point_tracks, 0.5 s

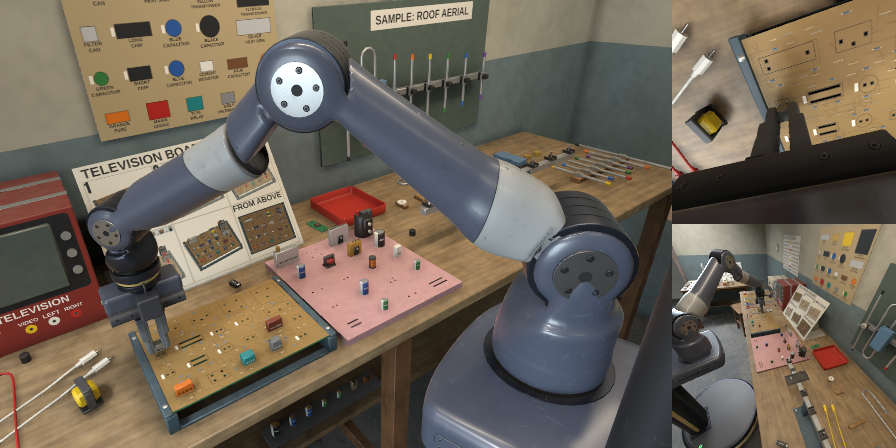R -290 192 758, 4 88 47, 82 -30 49, 13. Base. Camera 564, -4 -88 -47
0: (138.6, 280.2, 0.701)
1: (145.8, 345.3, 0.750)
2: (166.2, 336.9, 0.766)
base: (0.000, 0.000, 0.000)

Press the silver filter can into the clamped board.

0: (139.9, 284.0, 0.706)
1: (151.0, 346.8, 0.758)
2: (163.3, 341.6, 0.768)
